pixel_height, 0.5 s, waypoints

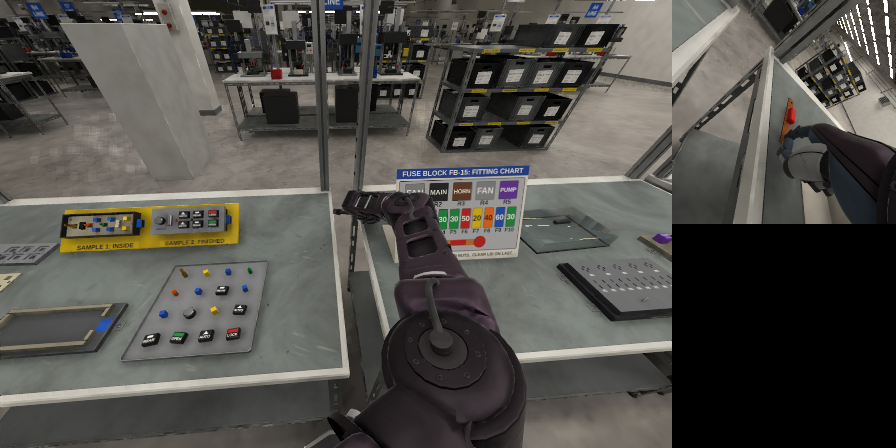R 126 578 635, 22 97 -10, 45 -1 89, 0, tips 28 65 79, 24 96 100, 4 34 54, -8 32 49, -19 31 45. Base. Head -49 41. Camera 588, 0 66 75, 100 0 0

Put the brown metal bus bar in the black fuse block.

R368233007498509504500t500500500i501493502m500500500r500499500l500500500 B500500500
